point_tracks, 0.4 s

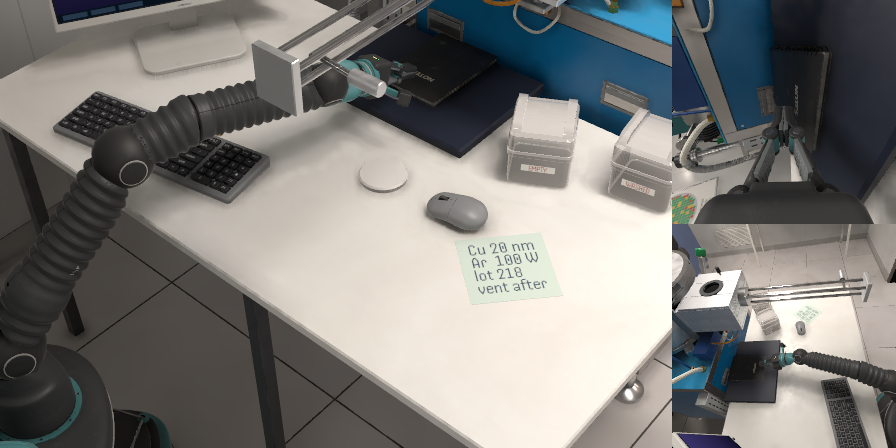R 139 -299 2001, 67 -21 71, -21 87 45, 0. Camera 1218, -4 -73 -68
0: (366.5, 76.1, 1.915)
1: (407.6, 64.9, 1.996)
2: (405.1, 74.5, 2.005)

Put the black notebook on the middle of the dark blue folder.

0: (371.6, 80.3, 1.939)
1: (412.9, 73.4, 2.022)
2: (410.0, 82.8, 2.030)
